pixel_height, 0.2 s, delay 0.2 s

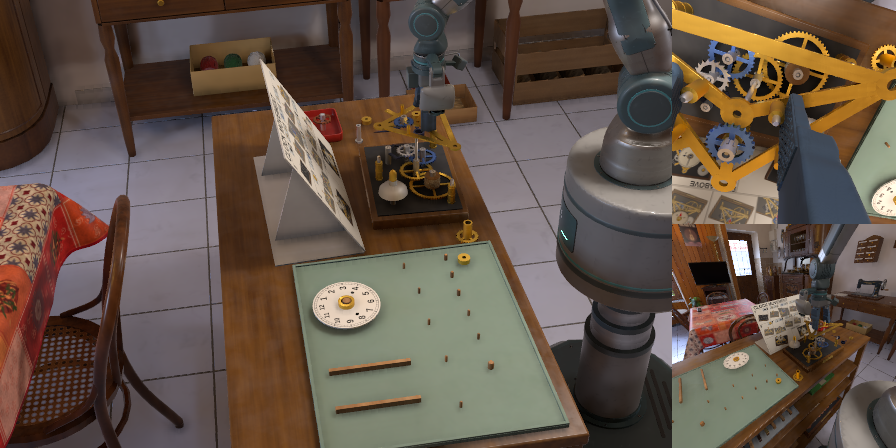R 150 1052 1701, 0 100 -1, 9 -1 -100, 73. Base. Camera 1242, -3 61 79, 100 5 0

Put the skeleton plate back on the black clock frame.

R426126182501501500491
